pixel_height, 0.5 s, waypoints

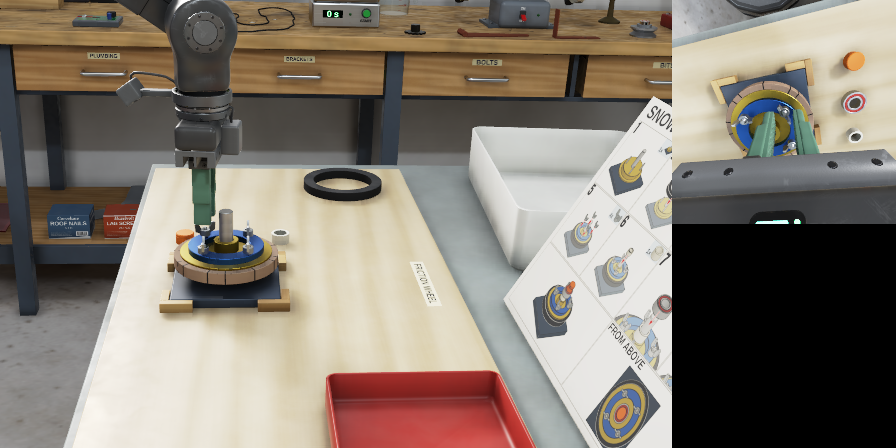R -147 399 1033, 0 100 0, 3 0 100, 20. Base. Camera 500, 1 37 93, 100 -4 0

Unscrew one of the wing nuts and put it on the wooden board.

R203208102500615500500 B500500500
